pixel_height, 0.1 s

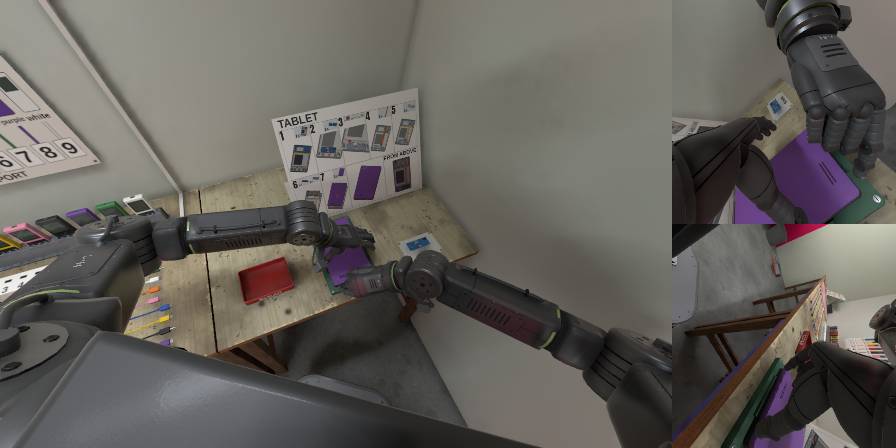R 52 605 256, -19 83 53, -93 2 -36, 49, tips 13 -3 104, 13 81 106, 5 37 63, -8 34 56, -18 33 50. L 30 583 314, 0 100 0, -93 0 -36, 81, tips 12 28 93, 18 -106 93, 3 -107 94, -11 -108 90, -25 -102 74. Base. Head 13 54. Camera 642, 0 81 58, 100 0 0

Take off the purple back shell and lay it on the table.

R355282023501500497499t500500500i500500499m500500500r500500500l500500501 L347260044t500500500i500500500m500501500r500500500l500499499 B500500500
